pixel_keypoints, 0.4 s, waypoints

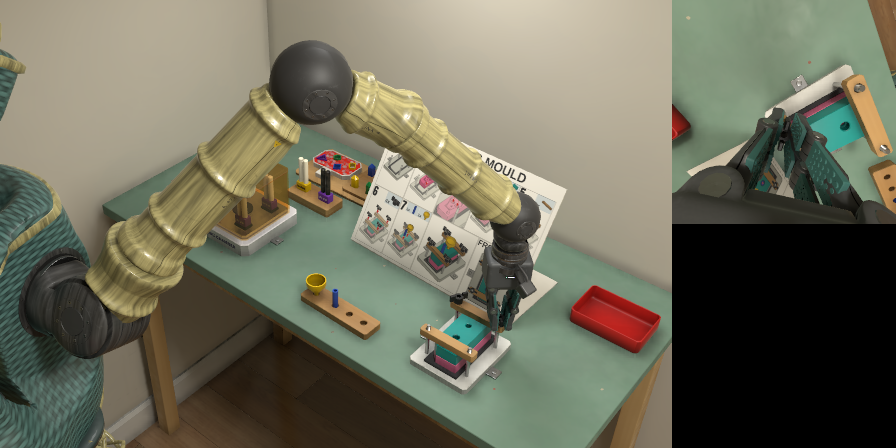R 307 170 1645, 0 79 61, -100 2 -2, 13. Base. Camera 1230, 0 -80 -60

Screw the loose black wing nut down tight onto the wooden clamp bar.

R669560501665638497657628505 B500500500
